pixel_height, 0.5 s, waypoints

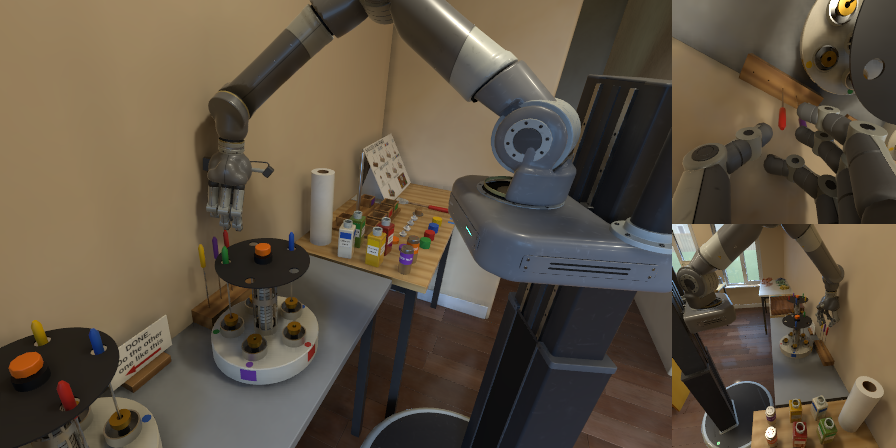R -255 406 846, -11 99 -1, 2 0 -100, 27, tips 0 -26 176, 30 24 178, 0 24 178, -30 -12 158. Base. Camera 677, 2 44 90, 100 -5 0

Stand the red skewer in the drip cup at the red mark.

R225229232500492500500t500500500i500500501m500500500r500500500
